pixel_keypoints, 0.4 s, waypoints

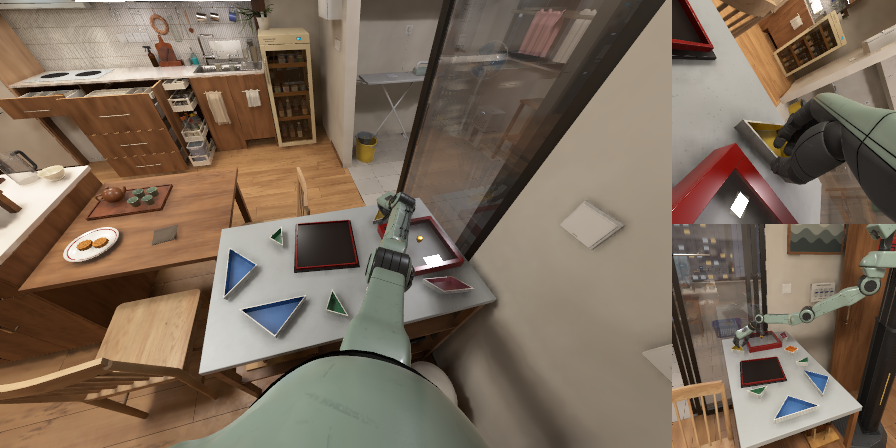R 249 -46 1073, 31 47 83, -39 -73 56, 14, tips 20 40 149, 30 73 150, 8 72 150, -13 48 80. Base. Camera 789, 0 -69 -72

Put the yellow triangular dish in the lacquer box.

R546467512551490514549485507t500506500i500495500m500495500r500500499 B500500500
